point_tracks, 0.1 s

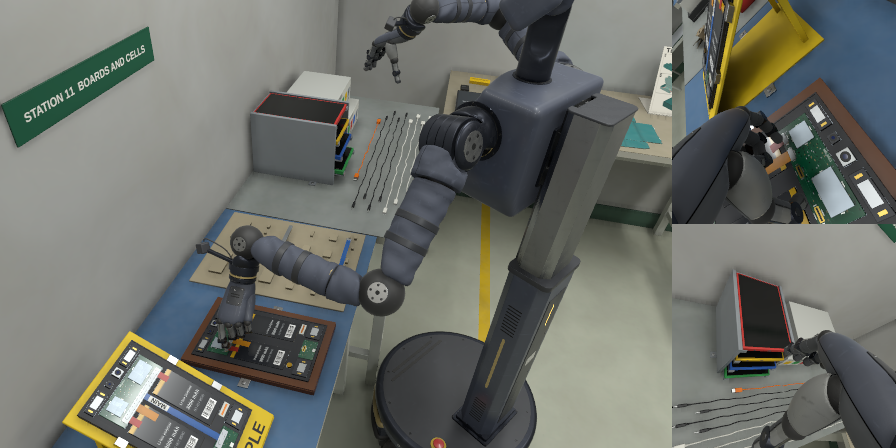R 132 -429 1437, -4 79 61, -67 -47 57, 96, tips 15 -12 123, 21 106 124, 4 106 125, -13 107 122, -28 104 102. L -233 245 1168, -1 70 72, 24 -69 68, 43, tips 15 -7 119, 15 -86 120, 7 -44 74, -10 -40 66, -22 -39 60. Base. Camera 957, 5 -79 -61
0: (385.9, 28.3, 1.364)
1: (396.5, 78.1, 1.404)
2: (366.9, 65.6, 1.470)
3: (0.015, -0.012, 0.123)
4: (0.021, 0.106, 0.124)
5: (0.004, 0.106, 0.125)
6: (-0.013, 0.107, 0.122)
7: (-0.028, 0.104, 0.102)
10: (226.1, 298.4, 1.082)
11: (238.9, 318.0, 1.189)
12: (228.5, 340.9, 1.147)
13: (0.015, -0.007, 0.119)
14: (0.015, -0.086, 0.120)
15: (0.007, -0.044, 0.074)
16: (-0.010, -0.040, 0.066)
17: (-0.022, -0.039, 0.060)
base: (0.000, 0.000, 0.000)

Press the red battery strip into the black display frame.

10: (226.6, 302.1, 1.089)
11: (239.1, 321.2, 1.196)
12: (228.9, 344.1, 1.153)
15: (0.007, -0.044, 0.073)
17: (-0.021, -0.039, 0.060)
